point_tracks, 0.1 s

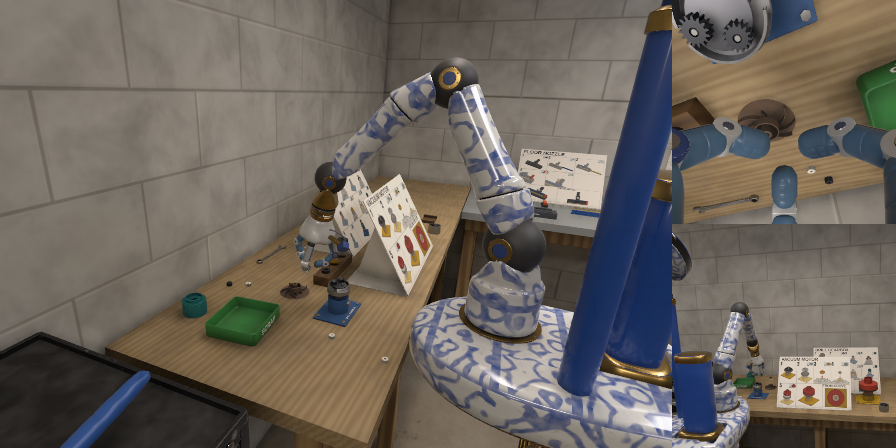R -70 110 1027, -23 86 45, -94 -8 -32, 22, tips 0 -19 132, 17 10 132, -16 10 133. Base. Camera 1416, 3 -95 -32
0: (317.8, 225.6, 0.972)
1: (316.0, 265.5, 1.034)
2: (300.4, 264.8, 1.020)
3: (0.000, -0.019, 0.132)
4: (0.017, 0.010, 0.132)
5: (-0.016, 0.010, 0.133)
base: (0.000, 0.000, 0.000)

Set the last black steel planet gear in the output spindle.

0: (305.2, 226.6, 0.987)
1: (298.6, 263.3, 1.055)
2: (283.6, 262.3, 1.035)
